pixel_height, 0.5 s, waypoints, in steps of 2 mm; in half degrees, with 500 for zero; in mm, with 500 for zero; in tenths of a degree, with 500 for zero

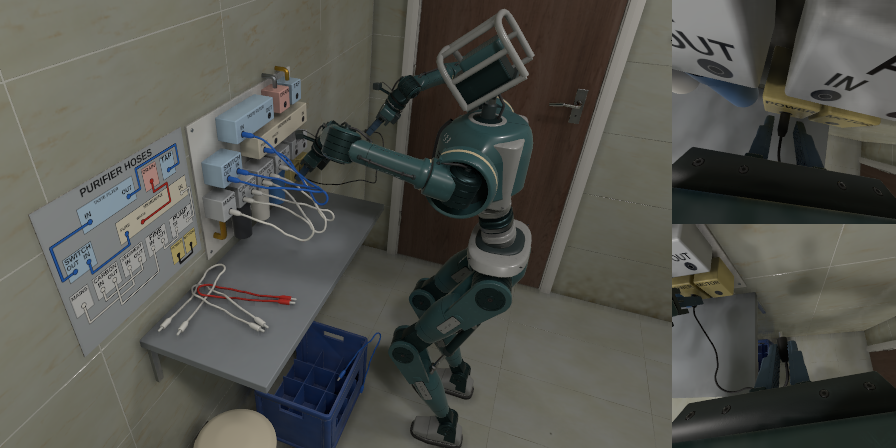R 130 710 1656, -56 81 17, 27 -1 96, 13. L -107 801 1490, -51 83 22, 38 -1 92, 28. Base. Camera 1763, 1 56 83, 100 -1 0

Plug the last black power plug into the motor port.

R353145509500500500487 L319163518498502494500
